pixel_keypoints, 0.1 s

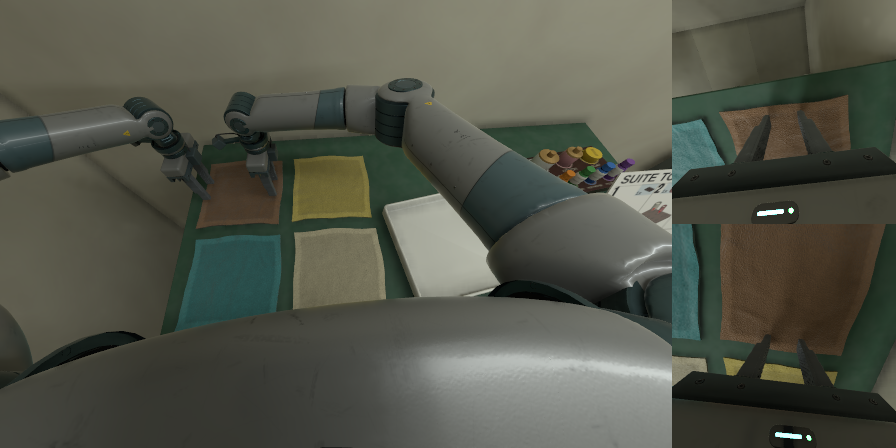R -203 -126 749, 0 45 89, -6 -89 45, 49. L -408 -113 742, 0 45 89, -7 -89 45, 50. Base. Head -7 63. Camera 650, 0 -45 -89

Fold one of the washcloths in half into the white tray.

R428406519437454520438432513 L354411521376435517372461518 B500500500
